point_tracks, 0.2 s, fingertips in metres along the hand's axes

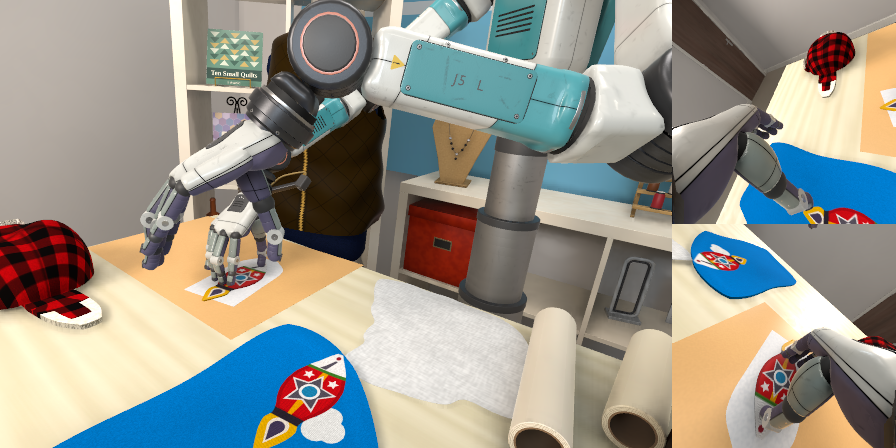R -165 82 734, 1 96 28, -46 26 -85, 77, tips 15 2 122, 21 93 122, 4 94 123, -12 94 119, -28 94 102. L -122 26 414, -6 94 32, 99 1 15, 93, tips 15 10 122, 21 -103 119, 4 -105 123, -13 -106 119, -28 -102 98. Camera 1122, 6 -94 -32
0: (239.0, 203.8, 0.700)
1: (260.5, 259.1, 0.775)
2: (225.8, 277.8, 0.693)
3 thumb: (0.015, 0.002, 0.122)
4 index: (0.021, 0.093, 0.122)
5 middle: (0.004, 0.094, 0.123)
6 ring: (-0.012, 0.094, 0.119)
7 little: (-0.028, 0.094, 0.102)
10: (212.2, 129.1, 0.376)
11: (272.4, 248.2, 0.423)
12: (158.8, 248.0, 0.406)
13 thumb: (0.015, 0.010, 0.122)
14 index: (0.021, -0.103, 0.119)
15 middle: (0.004, -0.105, 0.123)
16 ring: (-0.013, -0.106, 0.119)
17 little: (-0.028, -0.102, 0.098)

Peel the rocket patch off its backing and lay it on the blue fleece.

0: (239.3, 205.9, 0.701)
1: (260.8, 260.9, 0.776)
2: (226.2, 279.8, 0.693)
3 thumb: (0.015, 0.001, 0.122)
7 little: (-0.028, 0.094, 0.103)
10: (212.3, 129.2, 0.376)
11: (272.4, 248.3, 0.423)
12: (158.8, 248.1, 0.406)
